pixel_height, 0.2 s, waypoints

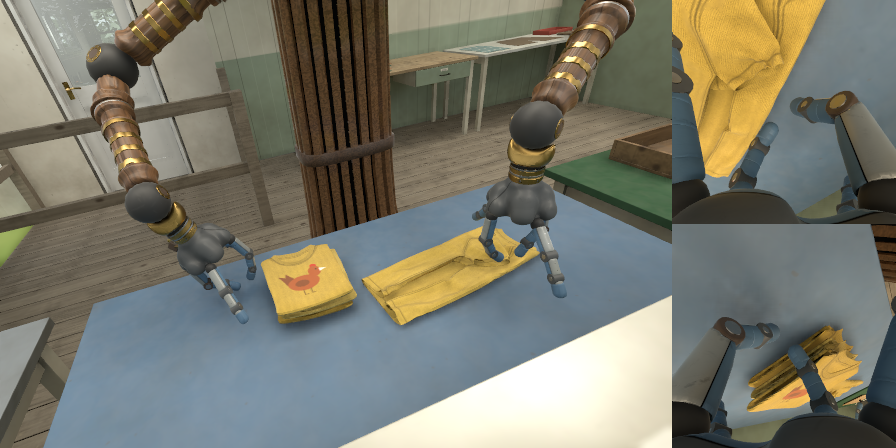R -296 543 640, 40 91 15, 86 -43 28, 22, tips 0 -21 179, 146 0 158, 0 21 178, -146 0 158. L 329 499 602, 0 100 0, 98 0 18, 28, tips 0 24 179, 140 0 163, 0 -24 179, -145 0 158. Base. Camera 586, -6 54 84, 99 11 0

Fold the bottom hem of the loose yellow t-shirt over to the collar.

R242277044500500500501t500500500i500500500m500500500r500500500 L509251087500500500499t500500500i506500494m500499500r500500500 B500500500
